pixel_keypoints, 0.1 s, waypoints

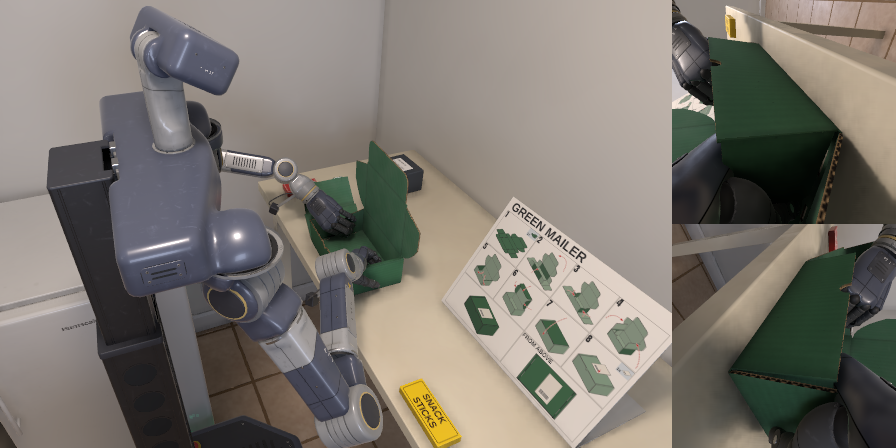R 92 142 1261, 66 49 57, -30 -52 80, 6, tips 14 37 123, 21 58 124, 4 58 125, -13 58 122, -27 58 109. L 26 20 1431, 66 41 63, -32 -60 73, 0, tips 15 -40 123, 22 -53 126, 2 -50 124, -12 -48 122, -28 -49 110. Base. Camera 881, 2 -81 -59

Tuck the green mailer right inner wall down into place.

R504559507538592508535585504t502505498i500499500m500498499r500498499l500501500 L479488510507509510511518506t505463478i496526487m502508496r501504497l500500500 B501500500
